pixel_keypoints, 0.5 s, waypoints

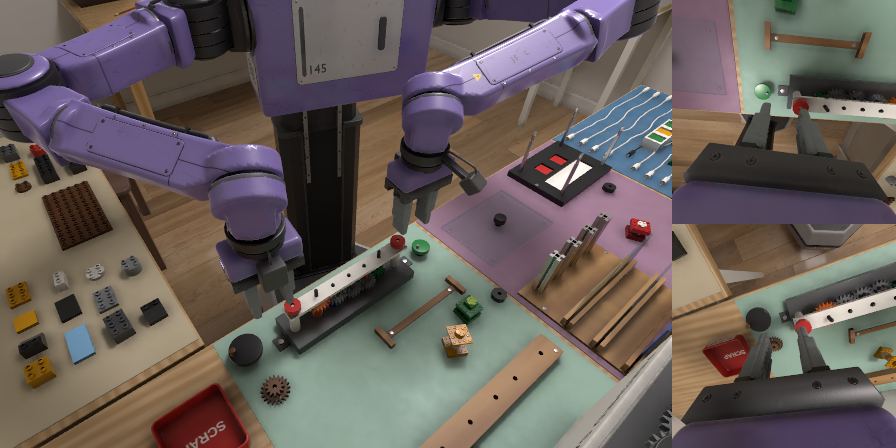R -92 106 580, 1 71 71, 87 -36 35, 38. L 127 -8 693, 0 71 71, -85 37 -37, 38. Base. Camera 1404, 0 -71 -71

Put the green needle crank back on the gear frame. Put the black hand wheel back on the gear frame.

R390544480409658460405602503 L599395528597502506578461543 B500500500
